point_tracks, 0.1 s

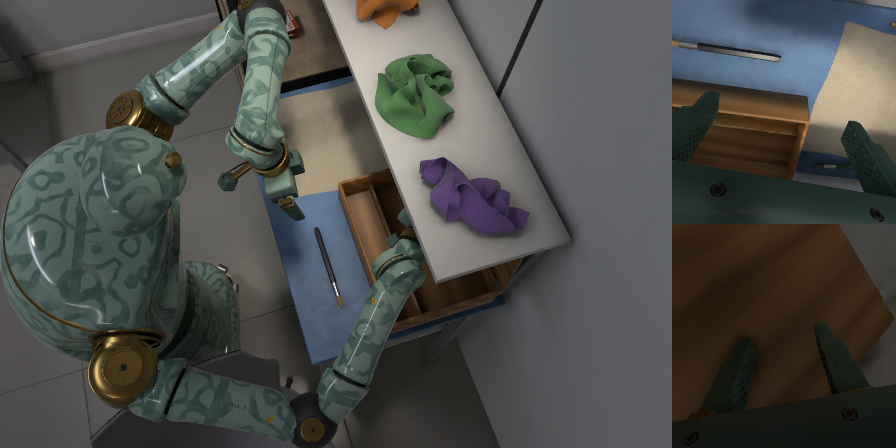R 226 -69 1025, 57 -73 36, -77 -64 -7, 50. L -83 -66 1054, 21 34 92, -21 -90 38, 102. Base. Camera 1144, 0 -40 -92
0: (423.5, 233.8, 0.982)
1: (471.1, 198.0, 1.028)
2: (442.7, 173.8, 1.023)
10: (271.6, 160.8, 0.945)
11: (286.0, 161.2, 1.078)
12: (297.6, 217.1, 1.031)
base: (0.000, 0.000, 0.000)

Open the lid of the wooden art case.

0: (423.6, 234.0, 0.982)
1: (471.1, 198.2, 1.028)
2: (442.8, 174.0, 1.023)
10: (286.3, 169.1, 0.963)
11: (300.9, 168.2, 1.095)
12: (314.3, 221.6, 1.050)
